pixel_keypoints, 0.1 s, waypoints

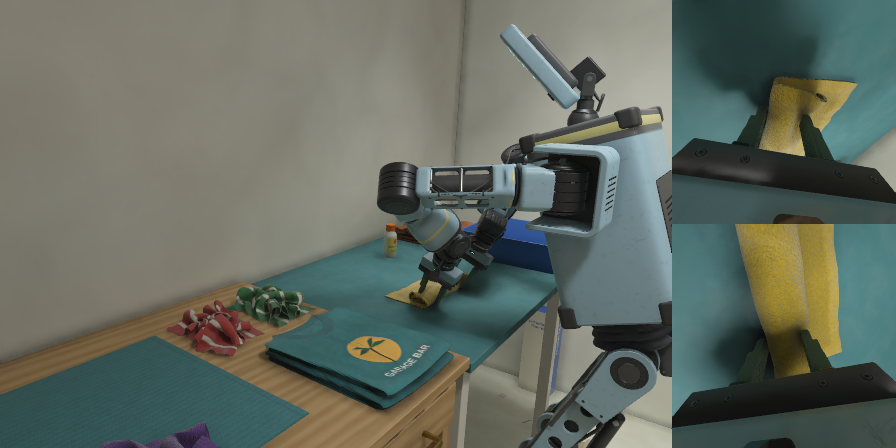R 383 176 1641, -43 85 31, -71 -53 47, 47. L 273 205 1511, -19 78 59, -72 -52 45, 47. Base. Camera 1381, 2 -97 -24

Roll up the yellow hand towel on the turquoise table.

R639535500627591502611573501 L604558502581593503602615500 B500500500
